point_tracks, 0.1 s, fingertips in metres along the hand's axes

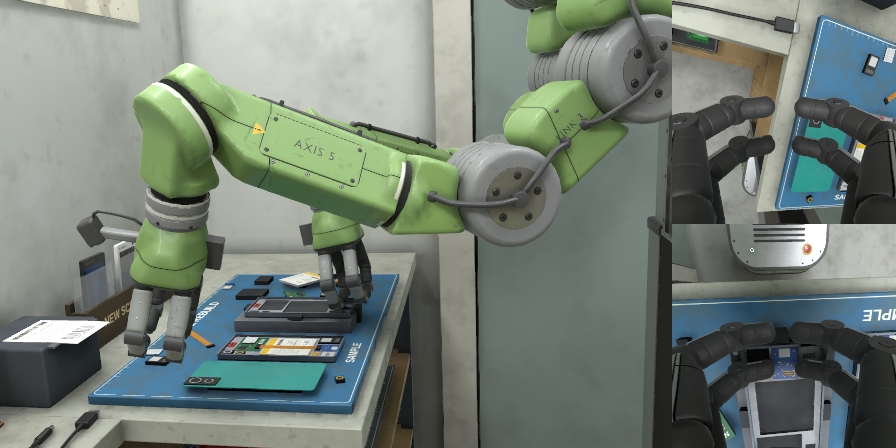R 27 121 1004, 23 97 7, -20 12 -97, 10, tips 18 -14 129, 18 12 128, -18 17 131, -18 -16 130. L -183 127 714, -19 88 42, -1 -43 90, 14, tips 18 15 130, 18 -15 130, -18 -15 130, -18 15 130. Base. Camera 349, -5 -98 -19
0: (334.7, 226.1, 0.995)
1: (355.1, 302.1, 1.018)
2: (351.6, 306.8, 0.990)
3 thumb: (0.018, -0.014, 0.129)
4 index: (0.018, 0.012, 0.128)
5 middle: (-0.018, 0.017, 0.131)
6 ring: (-0.018, -0.016, 0.130)
10: (172.4, 243.7, 0.663)
11: (165.5, 333.3, 0.729)
12: (158.5, 352.4, 0.699)
13 thumb: (0.018, 0.015, 0.130)
14 index: (0.018, -0.015, 0.130)
15 middle: (-0.018, -0.015, 0.130)
16 ring: (-0.018, 0.015, 0.130)
base: (0.000, 0.000, 0.000)

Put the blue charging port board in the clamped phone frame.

0: (334.9, 226.1, 0.996)
1: (355.3, 302.0, 1.019)
2: (351.8, 306.8, 0.989)
4 index: (0.018, 0.013, 0.129)
5 middle: (-0.018, 0.012, 0.128)
6 ring: (-0.018, -0.012, 0.128)
10: (172.5, 243.7, 0.663)
11: (165.6, 333.2, 0.729)
12: (158.6, 352.5, 0.698)
